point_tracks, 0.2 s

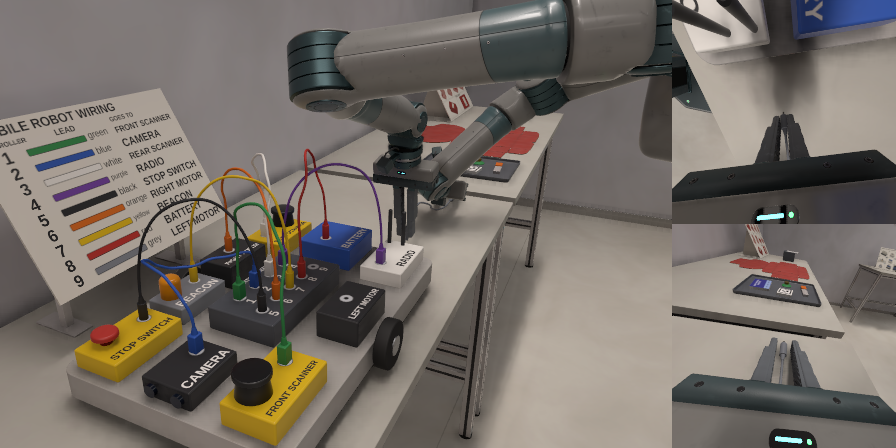R 328 -86 1543, 40 5 92, 90 17 -40, 25. L 155 12 1205, 7 85 53, -90 -18 41, 13. Base. Camera 542, 0 -92 -39
0: (441.6, 188.0, 1.433)
1: (443.0, 191.7, 1.552)
2: (458.7, 194.0, 1.534)
10: (404.6, 180.5, 1.142)
11: (397.9, 227.3, 1.212)
12: (411.9, 229.9, 1.199)
base: (0.000, 0.000, 0.000)

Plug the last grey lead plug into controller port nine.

0: (441.8, 190.1, 1.438)
1: (443.1, 193.6, 1.557)
2: (458.8, 196.0, 1.539)
10: (404.3, 180.6, 1.142)
11: (400.2, 227.9, 1.209)
12: (408.9, 229.6, 1.201)
